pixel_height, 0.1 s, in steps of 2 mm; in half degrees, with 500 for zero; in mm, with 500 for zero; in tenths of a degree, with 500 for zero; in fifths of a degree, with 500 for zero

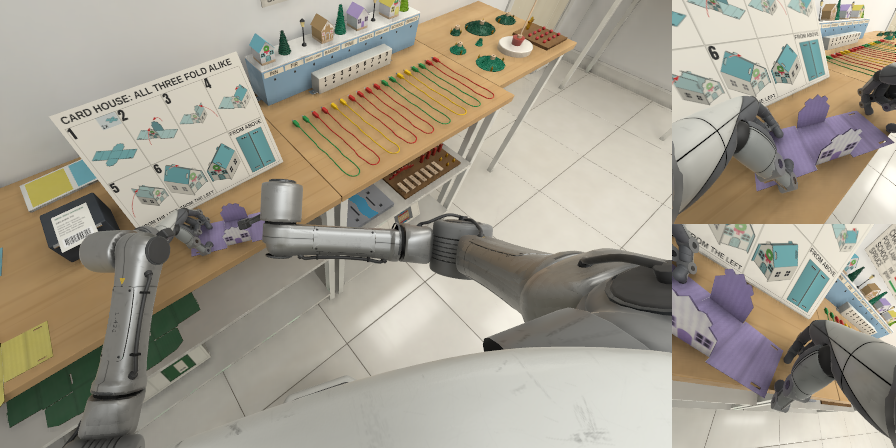R -128 653 456, 9 100 3, -28 0 96, 17, tips 16 28 122, 17 74 123, 7 47 80, -11 44 71. L -311 654 402, 53 84 13, 27 -2 -96, 23, tips 15 -23 121, 17 -78 122, 7 -47 78, -11 -44 70. Base. Head -17 56. Camera 1460, 0 83 56, 100 0 0

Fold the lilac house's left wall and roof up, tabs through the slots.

R284219401500500499499t500500500i500500500m500499500r500500499 L211236401500500500505t499502501i499496502m500500500r500500500 B500500500
